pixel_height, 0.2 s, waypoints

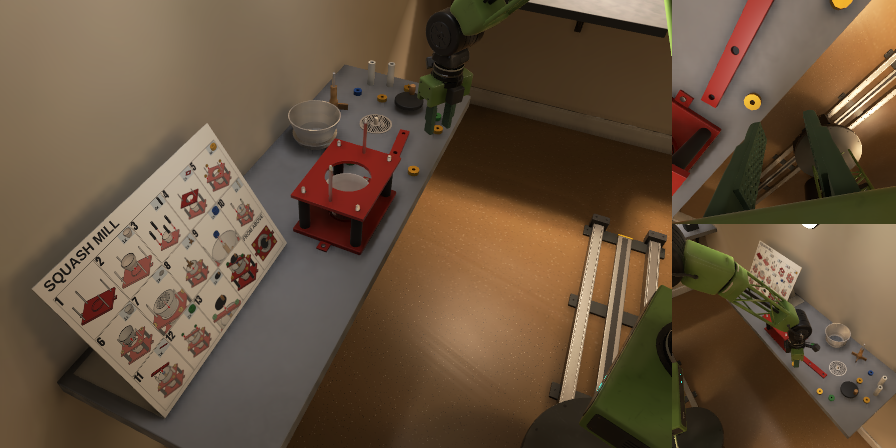R 242 742 1025, 0 100 0, 86 1 51, 39. Base. Camera 855, 1 72 70, 100 -1 0

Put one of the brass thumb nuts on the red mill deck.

R427137095500465500500
